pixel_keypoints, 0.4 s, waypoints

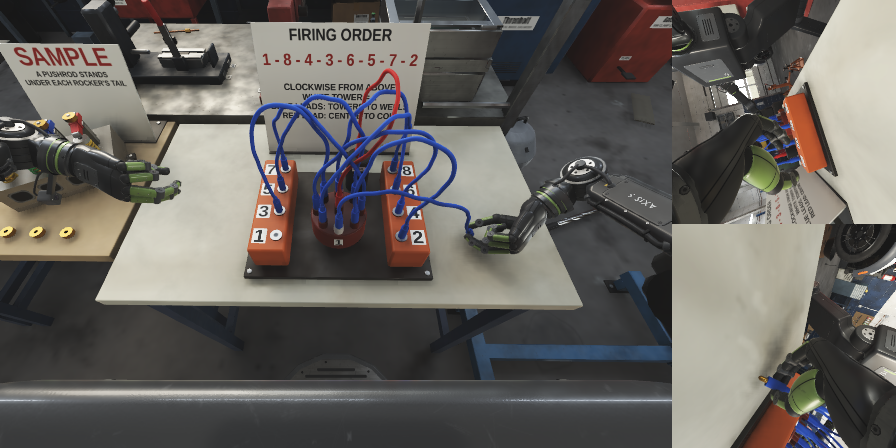R 302 26 622, -82 4 57, -14 95 -27, 10, tips 15 26 124, 23 51 124, 7 51 125, -10 40 62, -21 39 56. L -340 -90 564, 67 -20 72, -64 -65 42, 40, tips 15 -19 125, 24 -74 125, 6 -74 126, -10 -40 66, -22 -40 59. Base. Head 0 57. Camera 1428, 0 -54 -84

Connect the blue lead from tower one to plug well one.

R703513471635507470635520474t505541482i496483492m496478487r500501497l500501497 L255441501325419503339447498t500500500i500500500m500500500r501500500l500500500 B499500500
